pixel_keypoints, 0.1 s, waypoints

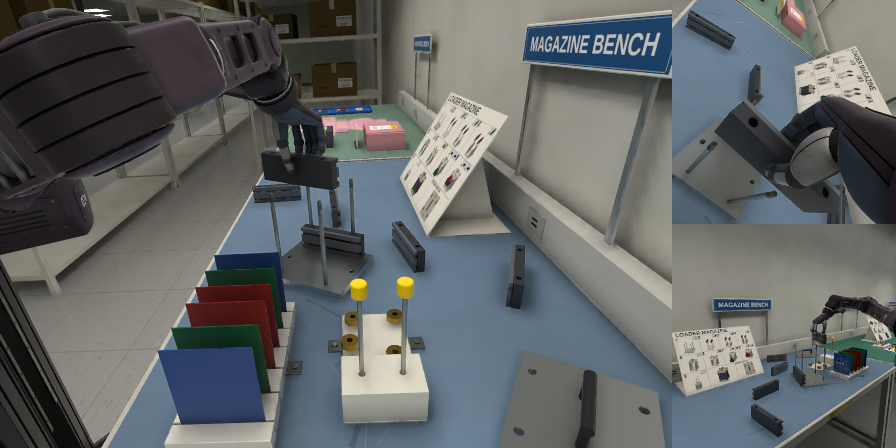R -67 -102 632, 6 90 43, 42 -42 81, 18, tips 13 24 105, 17 55 105, 3 54 105, -11 53 102, -24 51 91. Base. Camera 415, -6 -90 -43

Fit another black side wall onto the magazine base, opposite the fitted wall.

R445307511449422520456415502t500509498i500495499m500499500r500498499l500500500 B500500500
